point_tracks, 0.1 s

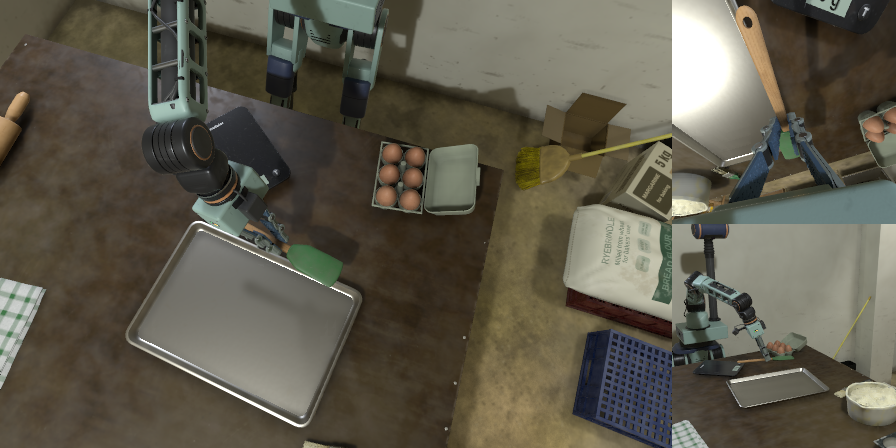R -112 30 762, 32 46 83, 46 -84 29, 15. Camera 1732, 1 -33 -94
0: (241.3, 207.3, 0.663)
1: (269.2, 247.5, 0.757)
2: (278.8, 231.5, 0.767)

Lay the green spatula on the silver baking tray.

0: (220.8, 227.7, 0.676)
1: (252.9, 263.4, 0.770)
2: (259.0, 254.5, 0.776)
